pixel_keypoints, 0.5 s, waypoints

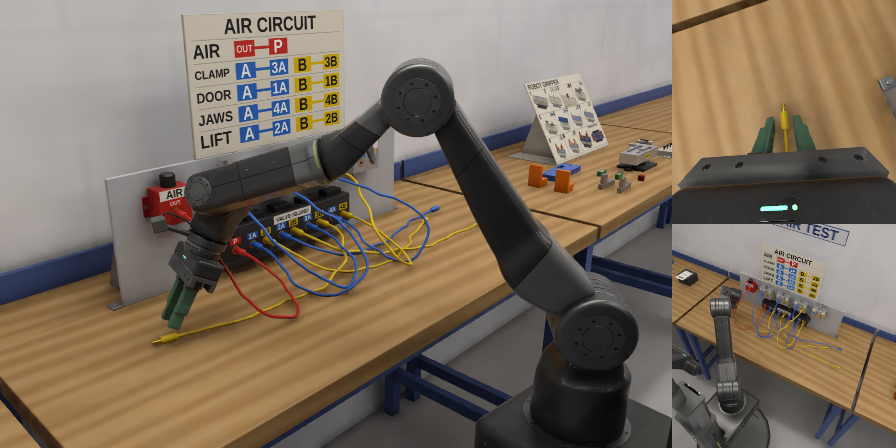R -279 159 1075, -41 91 5, -51 -28 81, 26. Base. Camera 555, -1 -94 -34

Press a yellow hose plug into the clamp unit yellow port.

R363567506337665516333658496 B500500500
